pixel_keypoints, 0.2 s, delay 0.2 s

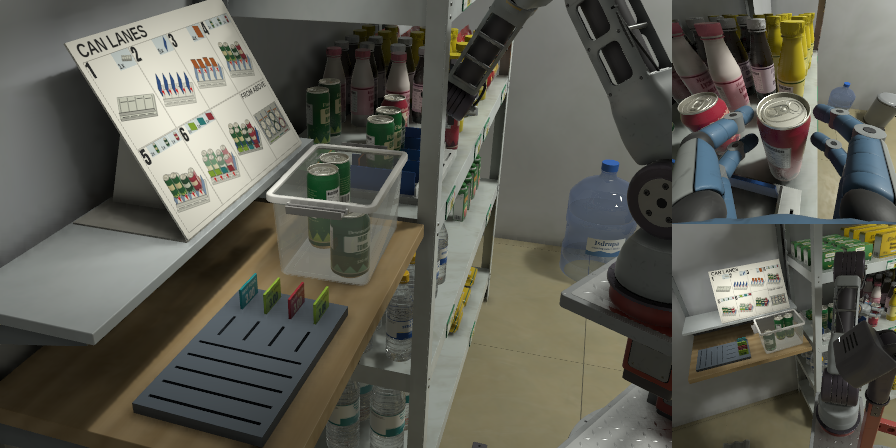R 269 -285 1683, 11 -10 99, 99 4 -11, 65, tips 19 -41 146, 18 41 147, -18 40 146, -18 -40 146. Base. Camera 600, -1 -90 -44

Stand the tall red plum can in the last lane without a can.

R614317490591321491631322491t500499500i500501500m500501500r500498500 B500500500
